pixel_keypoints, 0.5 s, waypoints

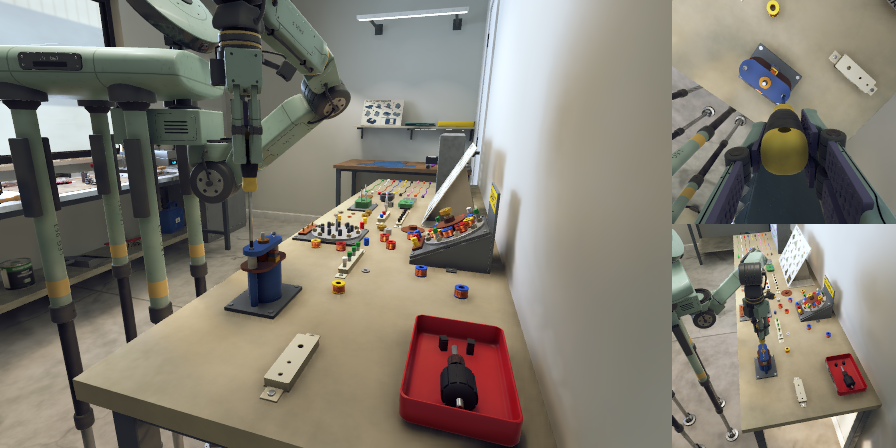R -147 -120 601, -1 97 26, 33 25 -91, 31. Base. Camera 331, 1 -96 -26

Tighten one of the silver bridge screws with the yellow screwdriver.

R406276500418391490400393512 B500500500
